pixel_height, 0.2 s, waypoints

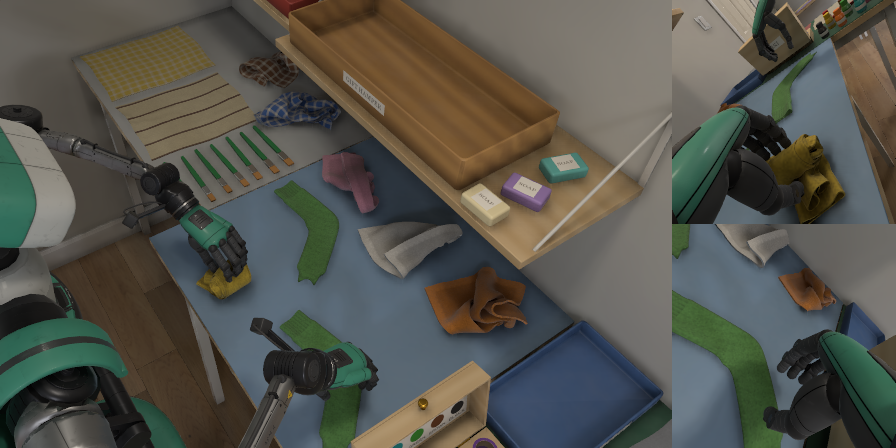R 15 1008 531, 0 100 0, 75 0 66, 42, tips 15 18 124, 21 75 125, 4 76 125, -13 76 122, -27 78 109. L -224 1050 805, 26 94 -22, -73 34 60, 41, tips 15 -19 124, 21 -75 125, 4 -75 125, -12 -75 122, -27 -77 109. Base. Camera 1092, 1 75 67, 100 -1 0

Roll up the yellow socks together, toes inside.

R338383083500500500501t500501500i500501500m500500500r500500500l500500500 L220269045510500512501t500501500i500500500m500500500r500500500l500500500 B500500500
